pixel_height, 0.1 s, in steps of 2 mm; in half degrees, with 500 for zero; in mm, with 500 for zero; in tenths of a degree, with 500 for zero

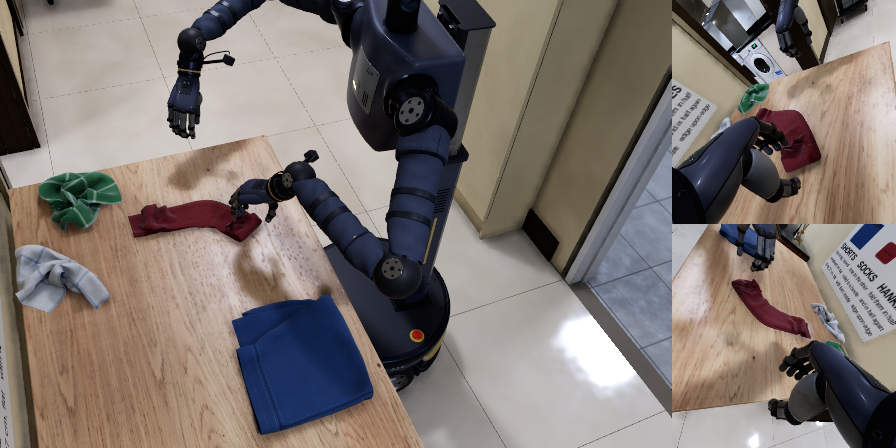R -311 1154 1373, 0 100 0, -13 0 -99, 44, tips 15 17 124, 21 76 126, 4 76 125, -12 77 122, -27 79 109. L -119 1163 1080, -8 100 4, 90 9 -44, 50, tips 15 -14 124, 21 -80 126, 4 -79 125, -12 -79 121, -27 -81 110. Base. Camera 2046, 5 74 67, 100 -6 0

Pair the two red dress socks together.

R193126446500500500499t500500500i500500500m500500500r500499500l500500500 L253213436500502502493t500494500i500503500m500501500r500503500l500502500 B500500500
